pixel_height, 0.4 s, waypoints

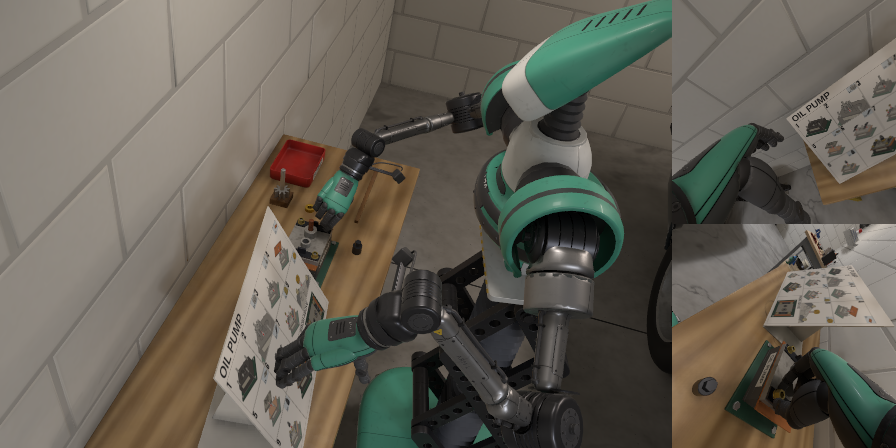R 91 1044 1152, -29 95 9, -31 0 -95, 1, tips 14 34 124, 16 56 124, 6 44 69, -10 40 61, -21 39 55. L 68 790 554, 0 100 0, 100 0 -9, 96, tips 15 12 123, 21 -106 124, 4 -106 125, -13 -107 122, -28 -104 102. Base. Camera 1132, 7 67 74, 99 -11 0

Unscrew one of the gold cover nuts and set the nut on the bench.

R326225087500501501499t503517494i502487495m500500496r500500497l500501497 L324371342 B500500500
